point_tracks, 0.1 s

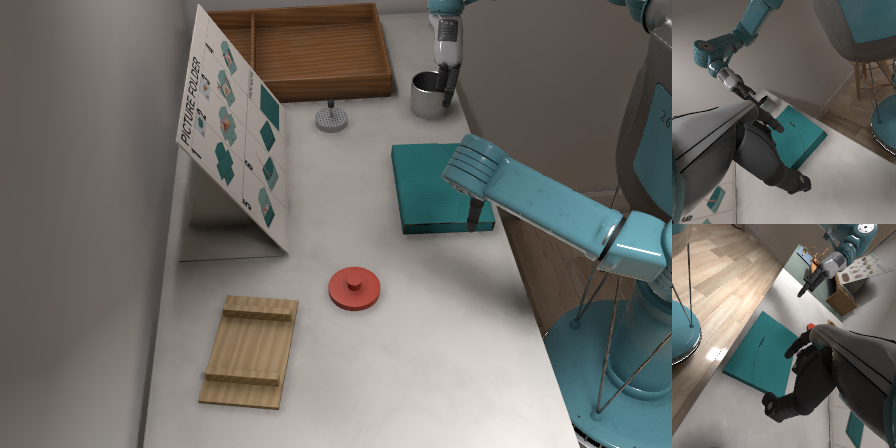R 208 -253 1350, 3 64 76, -13 76 -64, 42, tips 15 8 118, 15 87 120, 6 43 74. L 218 -37 1144, 4 60 80, -15 79 -59, 54, tips 15 0 125, 15 -94 126, 6 -44 74. Base. Camera 931, -2 -71 -71
0: (451.8, 34.3, 1.258)
1: (446.1, 77.8, 1.369)
2: (445.0, 99.0, 1.330)
3: (0.015, 0.008, 0.118)
4: (0.015, 0.087, 0.120)
5: (0.006, 0.043, 0.074)
10: (481.2, 147.9, 1.049)
11: (470.9, 217.9, 1.122)
12: (472.6, 181.8, 1.166)
13: (0.015, 0.000, 0.125)
14: (0.015, -0.094, 0.126)
15: (0.006, -0.044, 0.074)
base: (0.000, 0.000, 0.000)

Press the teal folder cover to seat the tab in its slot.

done
